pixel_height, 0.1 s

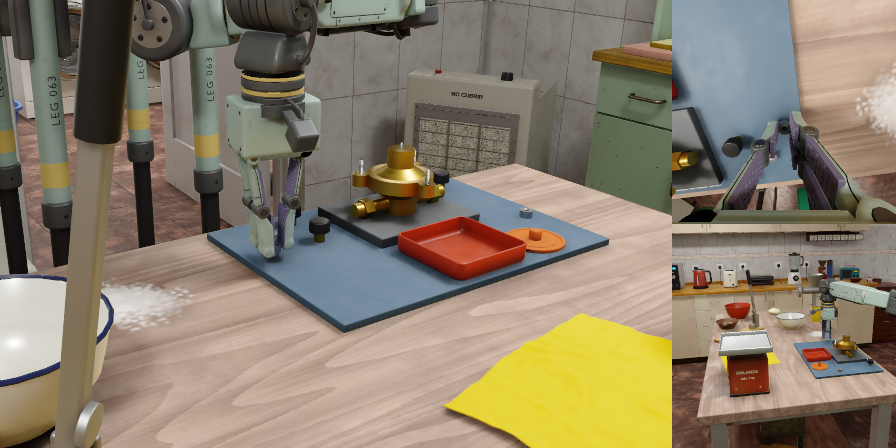R -60 332 823, 0 100 0, -89 0 -45, 14. Camera 371, 1 36 93, 100 -2 0

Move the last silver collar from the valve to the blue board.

R273240030500500500496
